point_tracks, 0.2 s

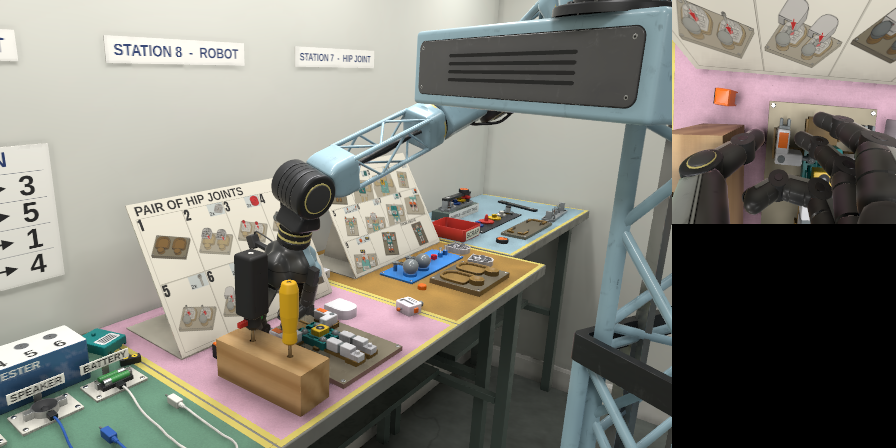R -110 189 1033, -20 89 41, 62 -21 75, 39, tips 0 -38 176, 30 46 178, 0 24 180, -30 -25 119. Camera 510, 1 -96 -27
0: (287.0, 268.5, 0.985)
1: (265.3, 328.7, 1.011)
2: (287.5, 317.9, 1.056)
3: (0.000, -0.038, 0.176)
4: (0.030, 0.046, 0.178)
5: (0.000, 0.024, 0.180)
6: (-0.030, -0.025, 0.119)

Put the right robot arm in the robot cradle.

0: (286.6, 269.0, 0.983)
1: (266.5, 328.5, 1.013)
2: (285.7, 319.0, 1.051)
3: (0.000, -0.031, 0.180)
4: (0.030, 0.047, 0.178)
